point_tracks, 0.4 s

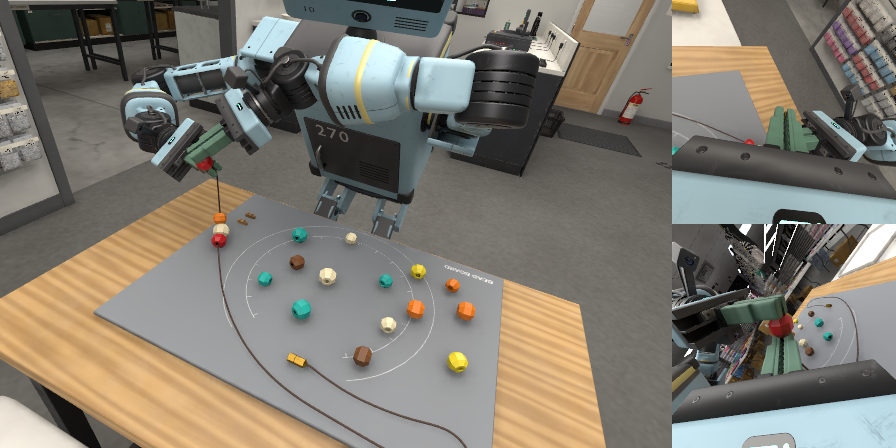R -224 -102 662, 75 44 -50, -58 80 -15, 4. L -236 -121 623, -82 57 6, -46 -72 52, 4. Base. Camera 475, 11 -82 -56
0: (176.0, 144.8, 0.722)
1: (215.0, 161.7, 0.664)
2: (206.9, 171.8, 0.660)
10: (253.2, 110.8, 0.615)
11: (194.5, 147.8, 0.629)
12: (198.2, 156.5, 0.616)
base: (0.000, 0.000, 0.000)

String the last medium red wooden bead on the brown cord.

0: (176.1, 144.7, 0.722)
1: (221.9, 153.1, 0.667)
2: (199.8, 180.4, 0.657)
10: (253.0, 110.4, 0.615)
11: (194.6, 148.2, 0.628)
12: (197.7, 155.5, 0.617)
